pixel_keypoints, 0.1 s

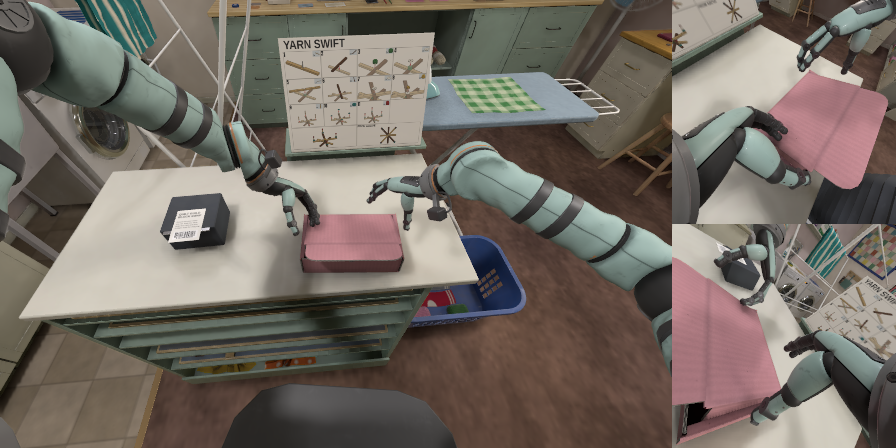R 114 -26 587, -17 64 75, -70 -62 36, 81, tips 13 -10 103, 18 89 104, 3 90 105. L -63 2 560, 35 93 9, -47 26 -85, 58, tips 13 -3 105, 18 -75 106, 4 -74 105. Base. Camera 552, -1 -62 -78

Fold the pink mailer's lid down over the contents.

R555408521557501485528461521t500500500i500500501m500500500 L448419502457509497480493506t500501500i500500500m500496500 B500500500
